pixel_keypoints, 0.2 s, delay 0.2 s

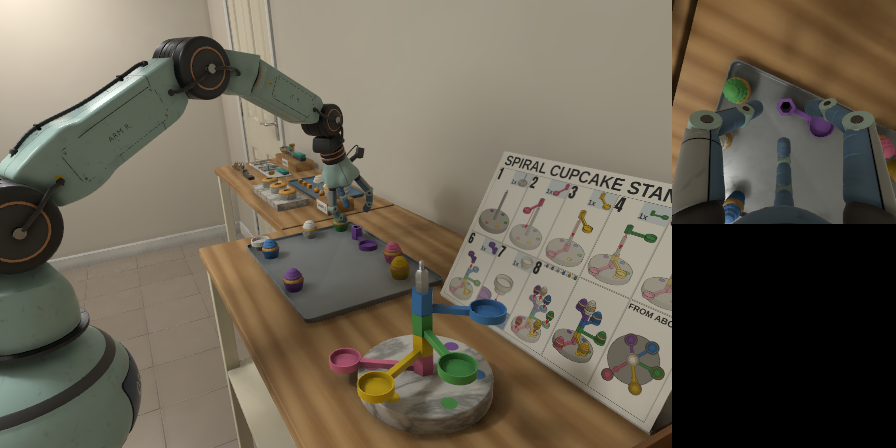R 40 -38 1231, 29 79 54, 35 44 -83, 55, tips 0 -36 146, 31 18 147, -31 18 147. Base. Camera 1344, -8 -94 -33

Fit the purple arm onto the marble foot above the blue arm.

R506441515514491510523506520t500507500i493496500m507497500 B500500500
